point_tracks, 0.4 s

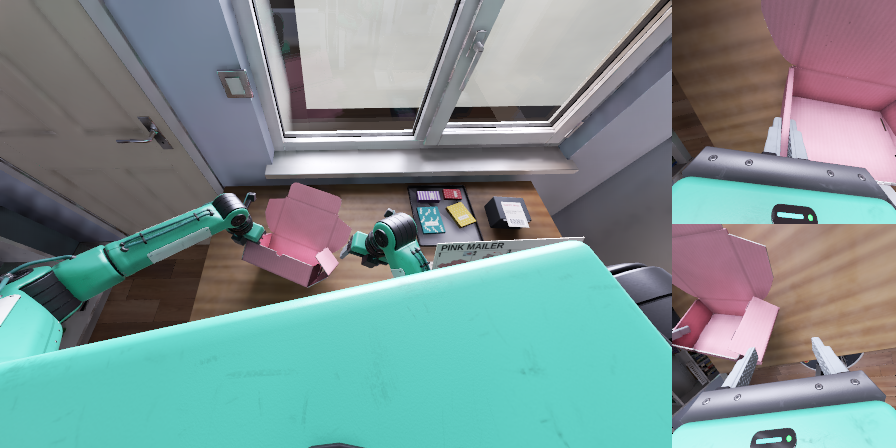R 63 103 694, -31 41 86, 93 33 18, 80. L -276 62 807, 1 47 88, 93 33 -18, 9. Base. Head -12 60. Camera 864, 0 -50 -87
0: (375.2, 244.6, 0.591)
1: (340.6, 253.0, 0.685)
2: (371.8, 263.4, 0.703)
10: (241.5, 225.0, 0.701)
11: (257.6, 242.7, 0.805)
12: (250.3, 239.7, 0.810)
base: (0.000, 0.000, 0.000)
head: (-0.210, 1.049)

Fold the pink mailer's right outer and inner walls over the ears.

0: (375.2, 244.7, 0.591)
1: (340.6, 253.0, 0.685)
2: (371.7, 263.4, 0.703)
10: (232.0, 240.8, 0.699)
11: (253.4, 245.0, 0.815)
12: (248.1, 243.3, 0.818)
